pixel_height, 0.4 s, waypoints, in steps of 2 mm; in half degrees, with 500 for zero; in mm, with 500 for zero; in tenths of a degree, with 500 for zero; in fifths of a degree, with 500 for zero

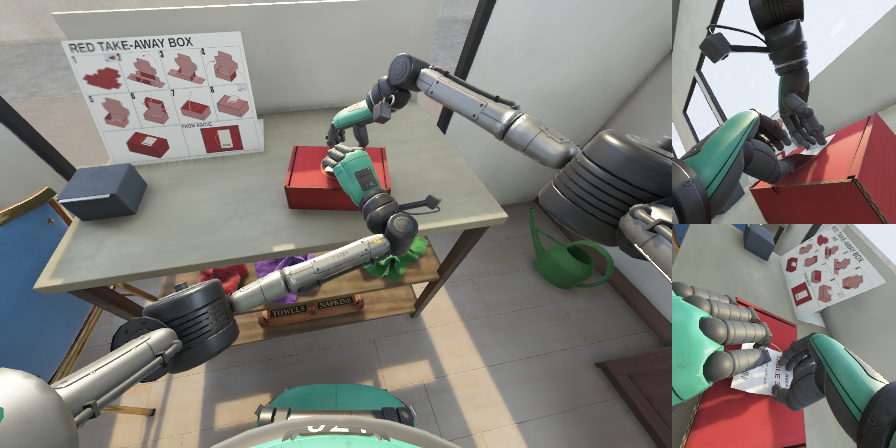R 25 376 508, -2 100 1, -92 -2 38, 31, tips 14 24 123, 21 70 125, 4 70 125, -12 71 122, -27 73 109. L 16 360 445, -39 54 75, 26 84 -47, 19, tips 14 -28 124, 21 -62 126, 4 -62 126, -13 -63 121, -28 -65 109. Base. Head 0 45. Camera 1287, 0 79 62, 100 0 0

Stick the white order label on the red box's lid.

R345157454499500500488t502508500i500495499m500498500l500500500 L342165464500500500501t500500501r500500500l500500500 B500500500
